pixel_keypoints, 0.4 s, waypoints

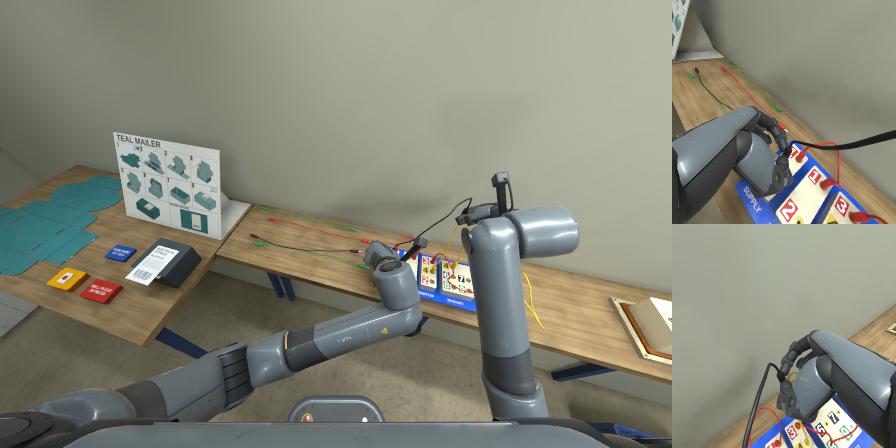R 311 -20 549, -40 3 92, 89 -20 40, 0, tips 15 36 108, 25 56 110, 6 46 63, -14 43 56. L 159 87 638, 58 16 80, 70 39 -60, 0, tips 16 -36 108, 25 -56 110, 6 -45 63, -14 -43 56. Base. Head 0 48. Camera 621, 0 -67 -74

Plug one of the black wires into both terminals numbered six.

R681481500t504512493i499488492m500500500r500500500 L535545523556551520550546519t505483490i499518487m500500498r500500499 B500500500
